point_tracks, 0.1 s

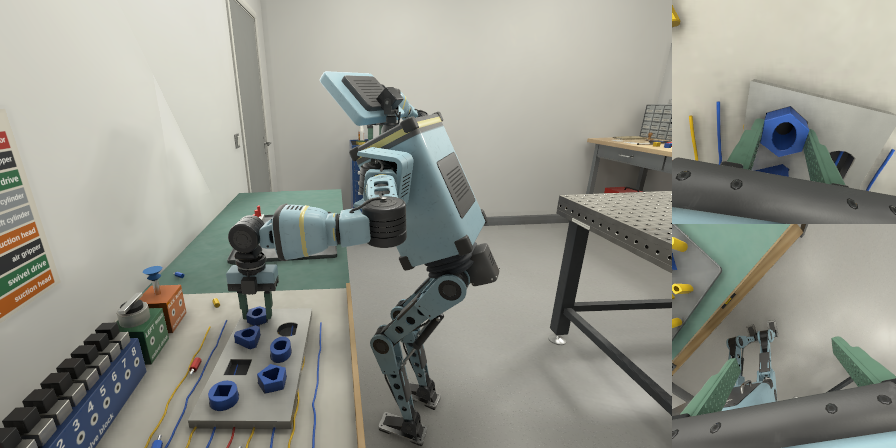R 185 -382 1669, 4 94 33, 49 -30 82, 110. L -193 218 890, 3 94 33, 100 -2 -5, 47. Base. Camera 528, -4 -94 -33
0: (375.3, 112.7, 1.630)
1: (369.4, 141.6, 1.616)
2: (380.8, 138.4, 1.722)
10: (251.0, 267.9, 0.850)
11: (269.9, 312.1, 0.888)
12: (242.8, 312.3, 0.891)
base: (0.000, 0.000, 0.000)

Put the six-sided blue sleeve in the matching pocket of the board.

0: (375.2, 112.6, 1.630)
1: (369.3, 141.5, 1.616)
2: (380.8, 138.3, 1.722)
10: (251.1, 268.7, 0.851)
11: (272.2, 312.8, 0.889)
12: (240.7, 313.0, 0.892)
